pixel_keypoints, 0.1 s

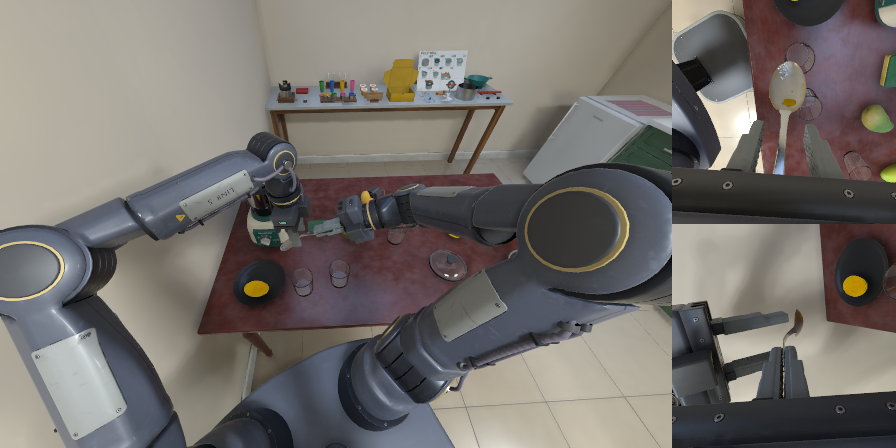R -40 16 548, -90 25 35, 43 62 65, 2. L -95 26 566, 8 66 74, 7 -75 66, 40. Base. Head -26 49. Camera 1579, 0 -66 -75

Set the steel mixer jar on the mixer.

R529489500482505504484511495 L451466516465503513461531514 B500500500 E501500
